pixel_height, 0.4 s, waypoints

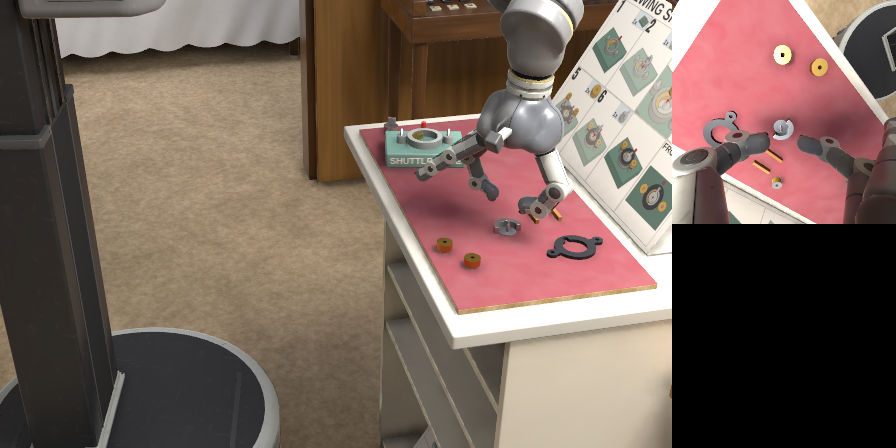R 241 656 1159, -6 100 5, -80 -8 60, 32, tips 0 -29 158, 30 125 157, 0 26 160, -30 125 157. Base. Camera 717, 0 51 86, 100 1 0

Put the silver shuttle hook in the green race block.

R504202054501492503499t500500499i500499500r500499500 B500500500
